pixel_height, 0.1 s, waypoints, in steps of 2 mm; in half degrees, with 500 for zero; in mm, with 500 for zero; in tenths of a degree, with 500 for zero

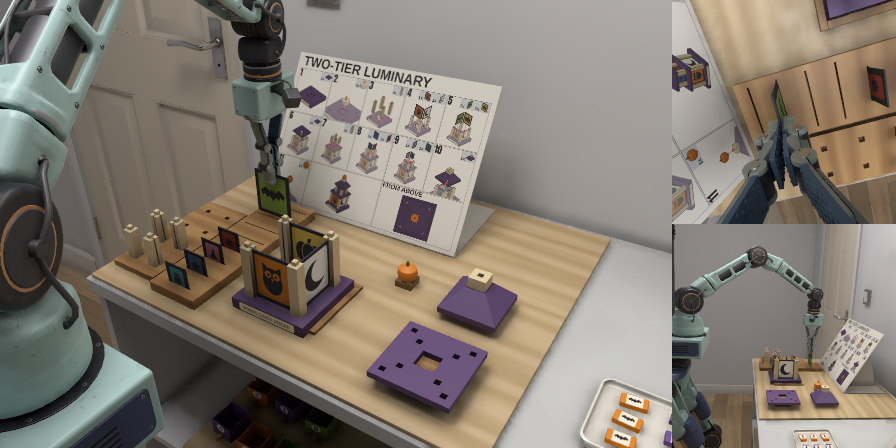R -132 525 1030, 0 100 0, -58 0 -82, 1. Base. Camera 1447, -1 53 85, 100 3 0

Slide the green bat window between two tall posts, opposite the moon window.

R269163472500515500499 B500500500
